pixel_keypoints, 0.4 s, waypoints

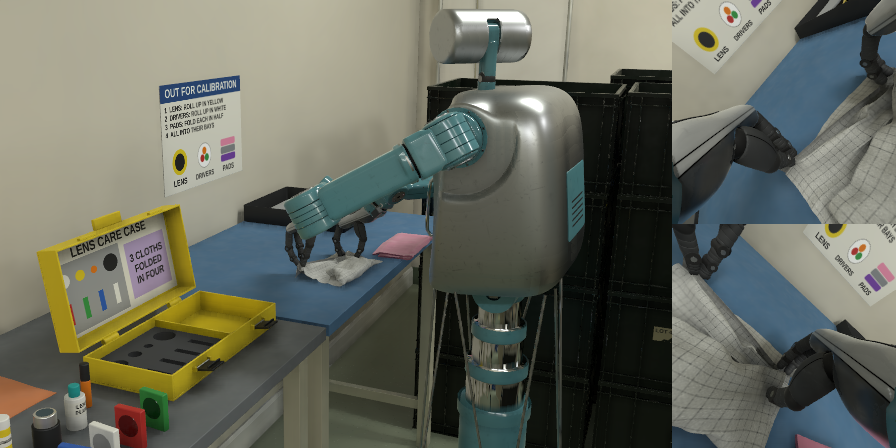R 37 80 2121, -5 97 25, -88 -16 45, 32, tips 16 25 124, 21 71 126, 4 73 126. L -87 92 1975, -1 95 30, 77 19 -61, 0, tips 12 -41 125, 21 -48 125, 5 -51 125. Base. Camera 1462, 1 -97 -26

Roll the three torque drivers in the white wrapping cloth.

R515479500523546499503541501t499498500i500500500m500500500 L465485500468554500462551500t506468485i498518490m500510494 B500500500
